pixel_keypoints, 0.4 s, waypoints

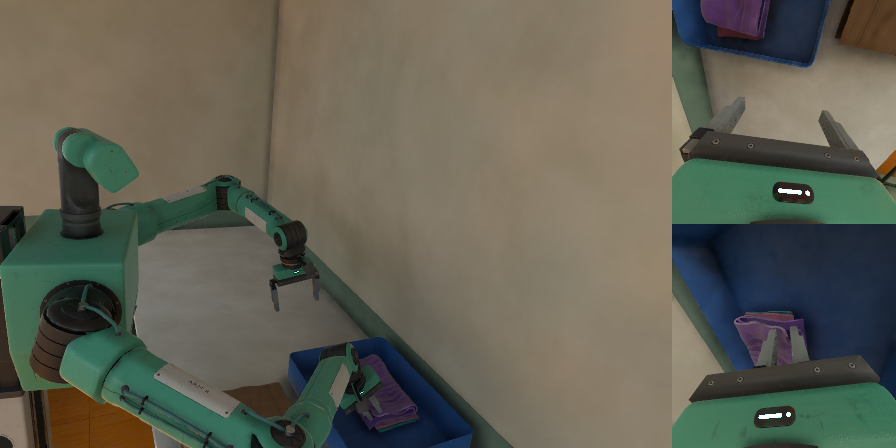R 92 469 1210, 41 75 51, -81 56 -18, 19. L -114 222 1393, 5 92 39, -91 20 -36, 110. Base. Camera 889, 11 -94 -32

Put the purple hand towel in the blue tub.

R516733497540769497527782496 L457558500 B500500500
